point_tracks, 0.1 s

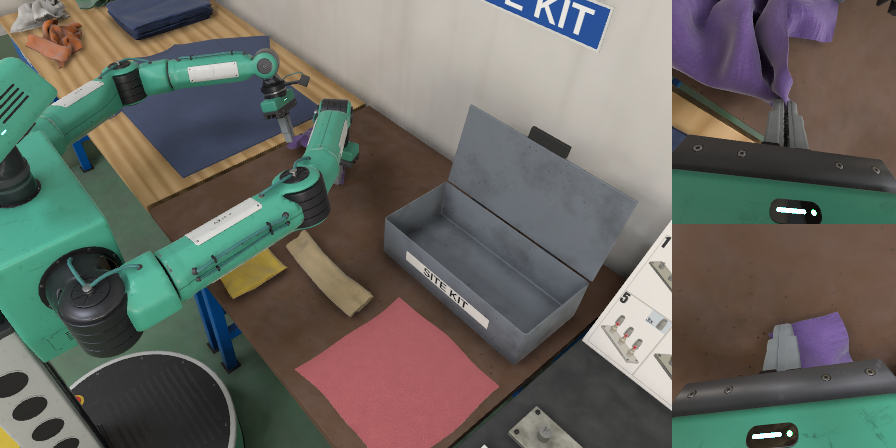R 2 -122 1516, 2 70 71, -89 -32 33, 0. L -129 -242 1572, 27 87 42, -37 50 -78, 3. Base. Camera 1012, -2 -70 -71
0: (334.9, 141.9, 1.430)
1: (339.1, 178.8, 1.513)
2: (332.5, 176.7, 1.519)
10: (275.3, 94.8, 1.521)
11: (287.0, 137.8, 1.563)
12: (290.6, 134.7, 1.580)
base: (0.000, 0.000, 0.000)

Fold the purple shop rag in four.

0: (337.3, 145.3, 1.424)
1: (341.4, 182.2, 1.506)
2: (334.7, 180.0, 1.513)
10: (275.3, 94.8, 1.521)
11: (286.8, 137.9, 1.562)
12: (290.9, 134.4, 1.582)
